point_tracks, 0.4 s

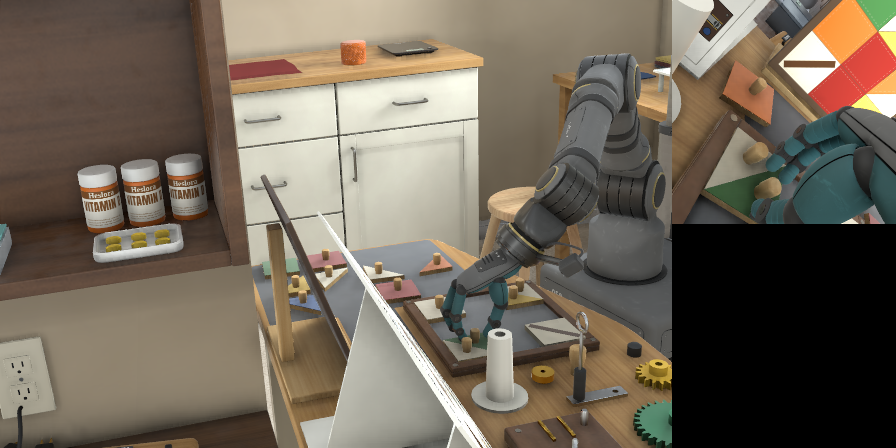R 186 142 1099, -1 93 38, -100 1 -6, 22, tips 13 22 104, 20 57 106, 5 57 106. Base. Camera 568, -7 -93 -35
0: (480.9, 247.1, 1.054)
1: (489.4, 328.9, 1.100)
2: (458.0, 329.4, 1.098)
3: (0.013, 0.022, 0.104)
4: (0.020, 0.057, 0.106)
5: (0.005, 0.057, 0.106)
base: (0.000, 0.000, 0.000)

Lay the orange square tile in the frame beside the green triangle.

0: (467.0, 230.8, 1.034)
1: (477.6, 314.3, 1.081)
2: (446.1, 316.9, 1.075)
4: (0.020, 0.056, 0.106)
